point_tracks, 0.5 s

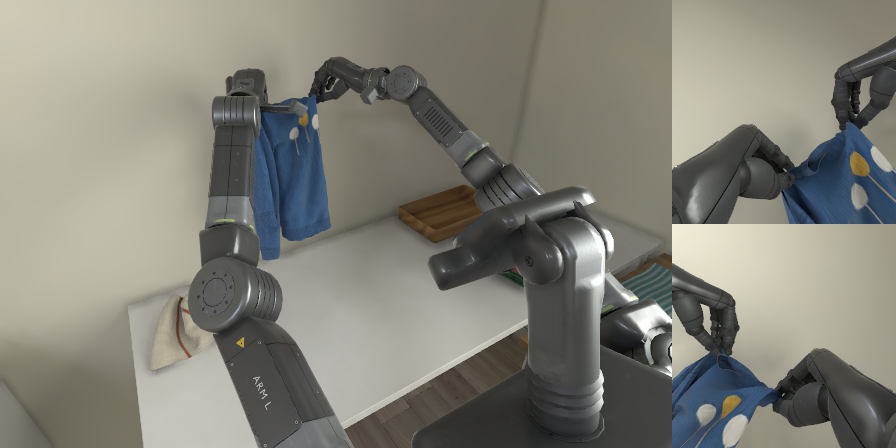R -47 -302 888, -65 30 69, -53 -84 -13, 0, tips 14 36 125, 21 51 126, 3 51 128, -13 47 121, -28 49 110. L -162 -264 836, -3 9 100, 8 99 -9, 0, tips 15 -40 125, 21 -54 127, 3 -53 127, -12 -47 122, -28 -49 110. Base. Camera 675, -5 -86 -51
0: (350.1, 62.5, 0.805)
1: (317.3, 97.1, 0.889)
2: (312.7, 89.5, 0.887)
3: (0.014, 0.036, 0.125)
4: (0.021, 0.051, 0.126)
5: (0.003, 0.051, 0.128)
6: (-0.013, 0.047, 0.121)
7: (-0.028, 0.049, 0.110)
10: (250.3, 76.9, 0.716)
11: (261.3, 107.1, 0.835)
12: (260.7, 98.3, 0.837)
13: (0.015, -0.040, 0.125)
14: (0.021, -0.054, 0.127)
15: (0.003, -0.053, 0.127)
16: (-0.012, -0.047, 0.122)
17: (-0.028, -0.049, 0.110)
base: (0.000, 0.000, 0.000)

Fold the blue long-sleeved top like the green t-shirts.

0: (347.7, 80.9, 0.830)
1: (318.1, 115.2, 0.915)
2: (313.2, 108.0, 0.913)
3: (0.020, 0.077, 0.104)
4: (0.019, 0.029, 0.115)
5: (0.005, 0.036, 0.119)
10: (252.7, 95.9, 0.742)
11: (262.9, 125.3, 0.859)
12: (262.5, 116.9, 0.862)
13: (0.020, -0.079, 0.104)
14: (0.019, -0.030, 0.115)
15: (0.005, -0.040, 0.120)
